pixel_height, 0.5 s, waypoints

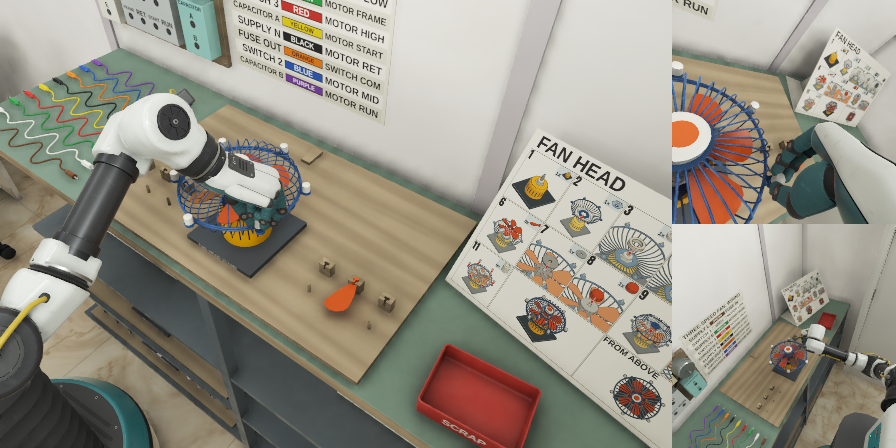R -112 571 553, 0 100 0, 99 0 15, 5, tips 16 34 124, 23 54 125, 6 54 125, -10 41 57, -22 41 51. Base. Camera 731, 1 72 69, 100 -1 0

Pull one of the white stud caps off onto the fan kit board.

R257217170499495501495t500512496i499495498m499492496r499503498l500501499 B500500500
